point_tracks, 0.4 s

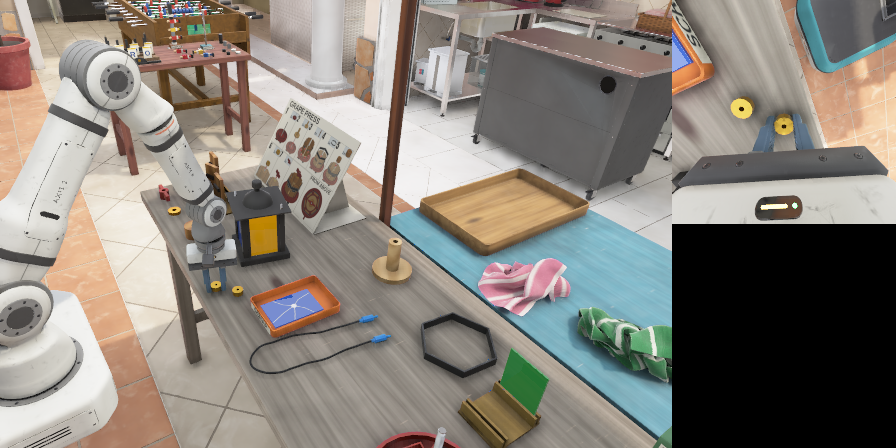R -297 153 1200, -4 84 54, -97 11 -24, 24. Camera 810, 4 -84 -55
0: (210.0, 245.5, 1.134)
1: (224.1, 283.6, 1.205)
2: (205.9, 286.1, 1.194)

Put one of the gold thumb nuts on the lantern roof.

0: (209.0, 233.4, 1.118)
1: (218.2, 273.2, 1.186)
2: (209.9, 274.8, 1.180)
